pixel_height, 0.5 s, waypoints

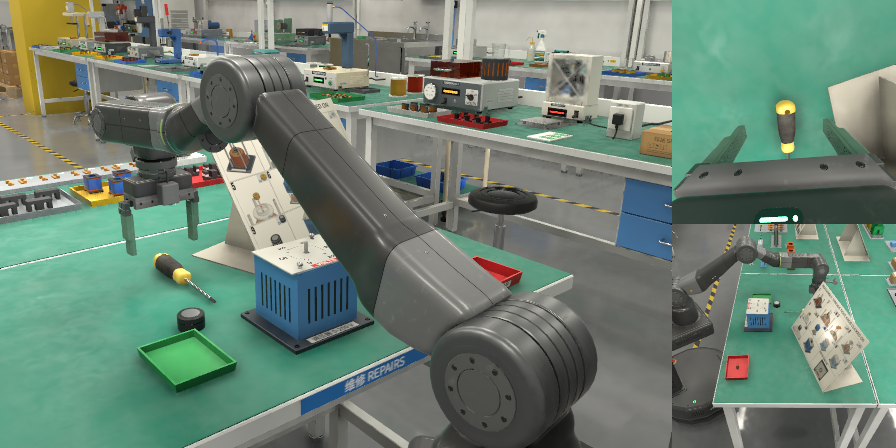R -309 404 1087, 0 100 -1, 74 1 67, 110. Base. Camera 469, 0 32 95, 100 -1 0

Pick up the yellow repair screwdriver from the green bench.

R165256031501504500459 B500500500
